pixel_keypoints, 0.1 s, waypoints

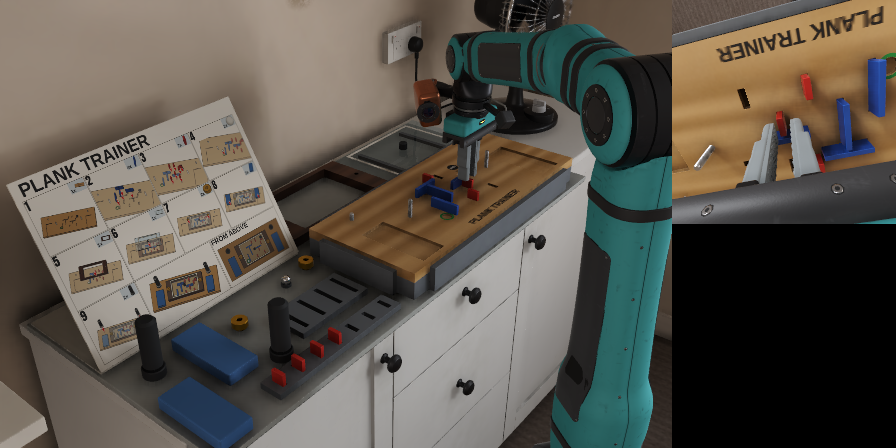R 248 -99 1536, 3 87 50, -65 39 -65, 15. Camera 792, -3 -86 -50

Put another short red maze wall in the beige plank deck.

R624327471626413472615423472
